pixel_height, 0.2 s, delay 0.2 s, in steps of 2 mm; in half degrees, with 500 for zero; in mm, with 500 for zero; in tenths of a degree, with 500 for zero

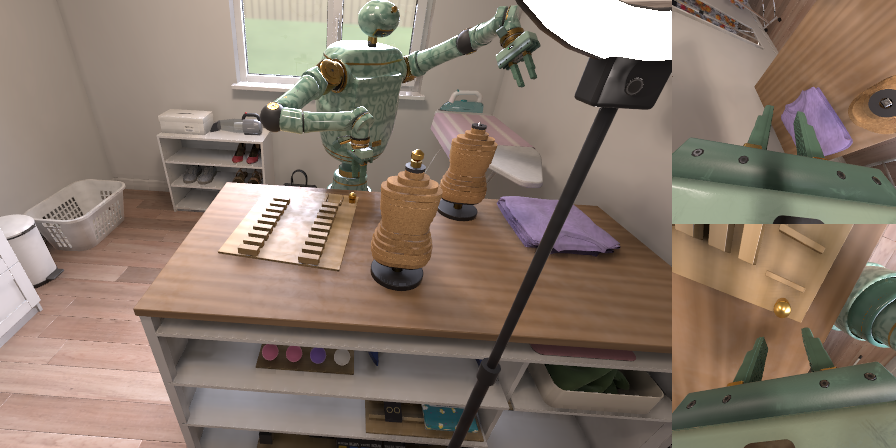R 109 531 1176, 5 100 2, -43 0 90, 47. L 579 157 1106, 23 70 -68, -41 70 58, 29. Base. Camera 1443, 2 53 85, 100 -5 0

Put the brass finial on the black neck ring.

R351185436498499506500 L526078643 B500500500
